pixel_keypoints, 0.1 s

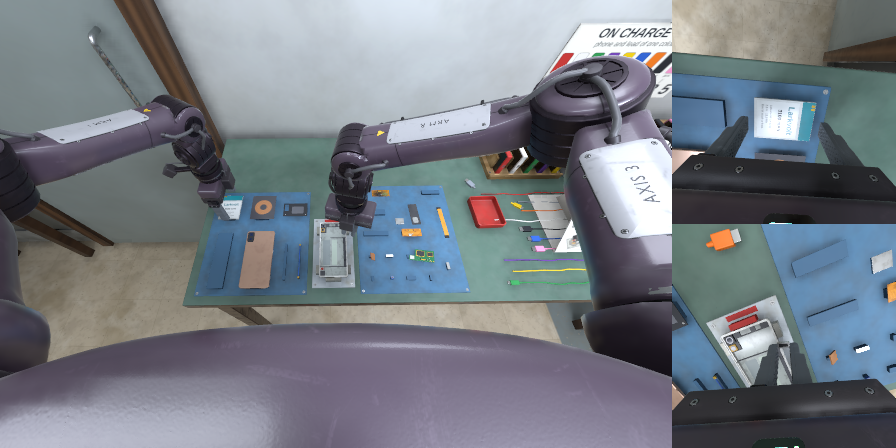R 34 17 696, 1 50 87, 97 22 -13, 14. L -309 -63 756, 0 50 87, -1 -87 49, 89. Base. Head 0 60. Camera 663, 0 -49 -87

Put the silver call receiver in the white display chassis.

R500462520495500515504500520 L375425500 B500500500
